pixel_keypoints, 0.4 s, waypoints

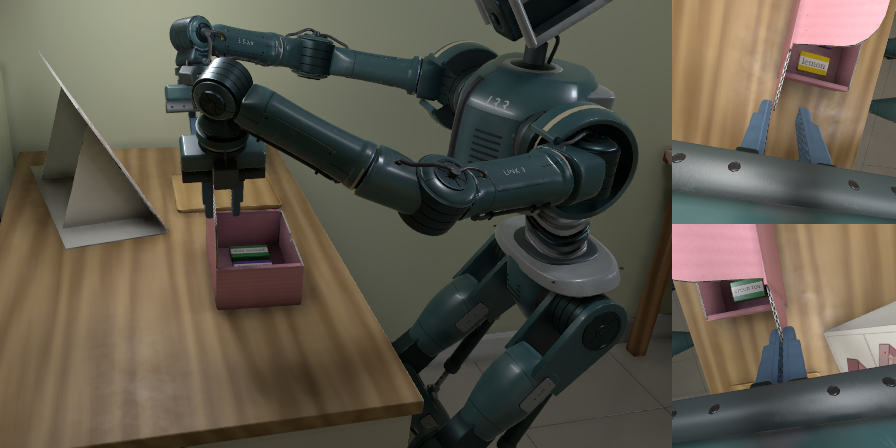R -246 -131 1338, 6 99 13, -96 9 -25, 2. L -164 -24 1059, -11 68 72, 97 -8 23, 27. Base. Camera 1464, 7 -90 -44

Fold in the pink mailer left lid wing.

R360292500370391499361392501 L380400516394491513367493515 B500500500
